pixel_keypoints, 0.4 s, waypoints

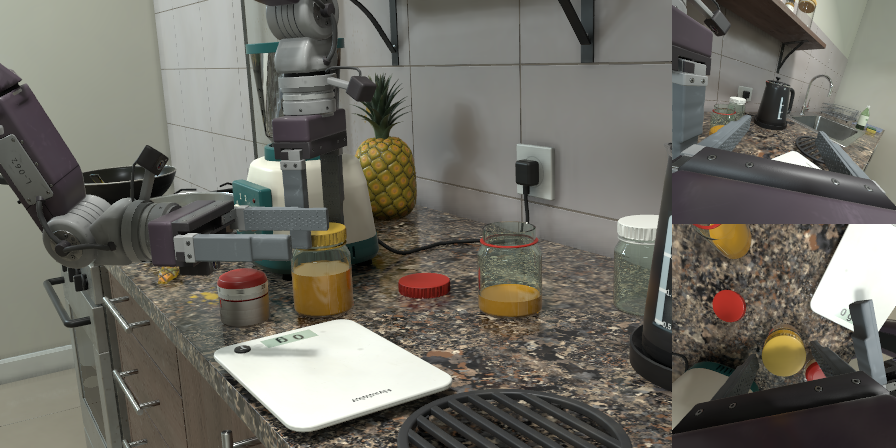R -22 6 978, 7 97 22, -40 23 -89, 88. L -38 9 808, 96 0 -29, -29 23 -93, 110. Camera 327, -6 -97 -22

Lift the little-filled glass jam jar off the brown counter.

R474361499502487508458523489 L359510500
